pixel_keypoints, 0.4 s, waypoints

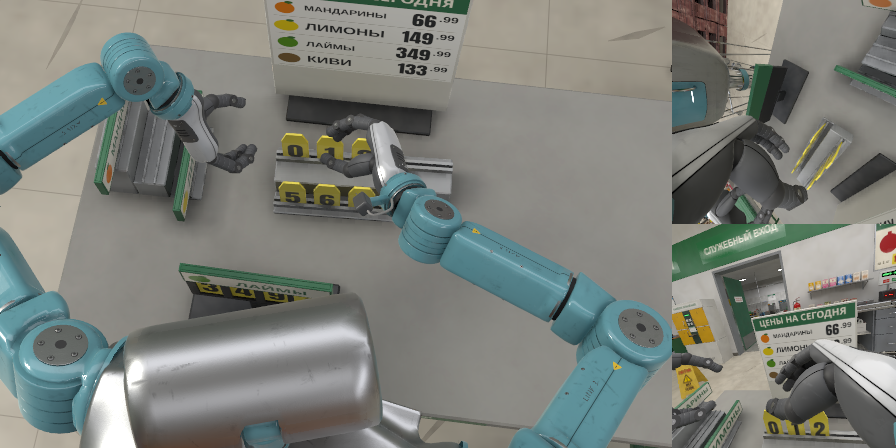R -4 -113 1292, -76 -9 65, 29 -93 21, 23, tips 15 27 125, 21 65 125, 4 65 125. L -139 -142 1304, 61 -23 76, -10 -97 -22, 52, tips 15 -13 124, 21 -80 125, 4 -80 126. Base. Camera 1440, 0 -35 -94

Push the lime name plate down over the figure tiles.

R562387500492404500501360500t500500500i500500500m500500500 L343373501401316500407385500t500500500i500500500m500500500 B500500500
